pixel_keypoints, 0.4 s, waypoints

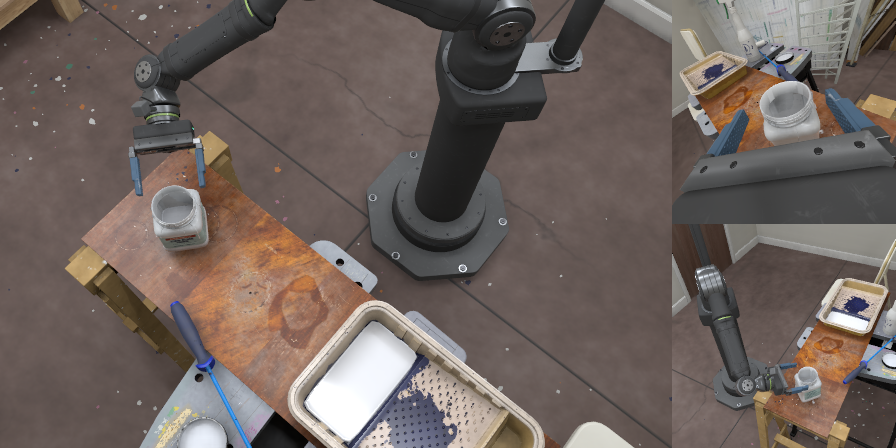R -321 -75 1334, 15 98 -13, -99 14 -7, 110. Camera 1350, 1 -39 -92

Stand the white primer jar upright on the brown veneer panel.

R319304463360387463291402462
